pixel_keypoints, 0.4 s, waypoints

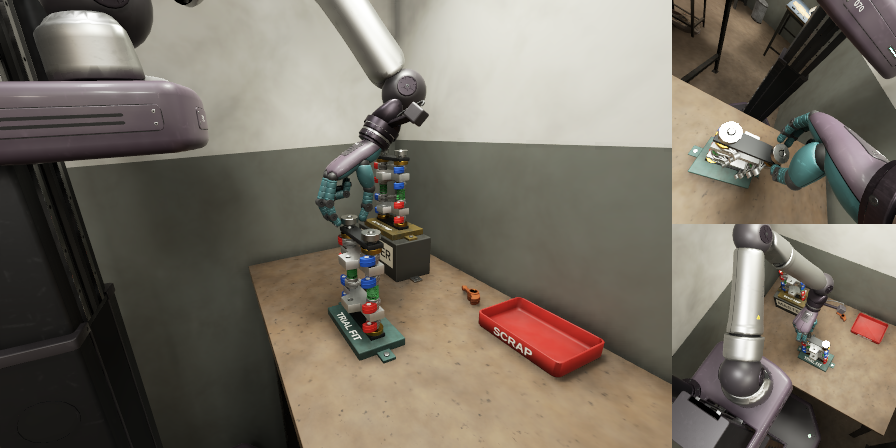R 24 -14 560, 6 95 31, -97 13 -21, 35, tips 15 22 124, 24 72 125, 7 72 125, -10 40 64, -22 39 58. Base. Camera 372, -6 -95 -30

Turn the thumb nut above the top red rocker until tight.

R509388498524487494500490503t500504500i500496500m500495500r500500502l500500500 B500500500
